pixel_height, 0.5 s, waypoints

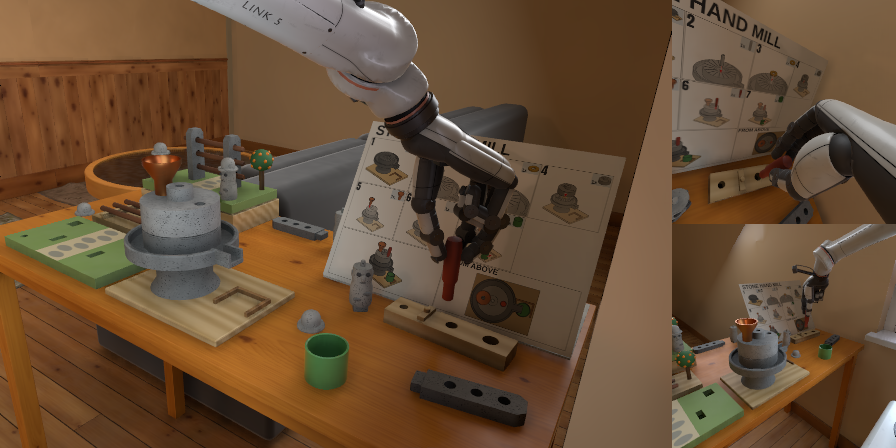R 174 267 639, 5 100 1, 96 -5 26, 14, tips 22 47 176, 34 81 178, 9 83 178, -15 61 79, -31 59 72. Camera 414, 2 35 94, 100 -5 0

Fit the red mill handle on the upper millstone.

R397182229499472500486t501508498i499497499m500494498r500501500l501500500
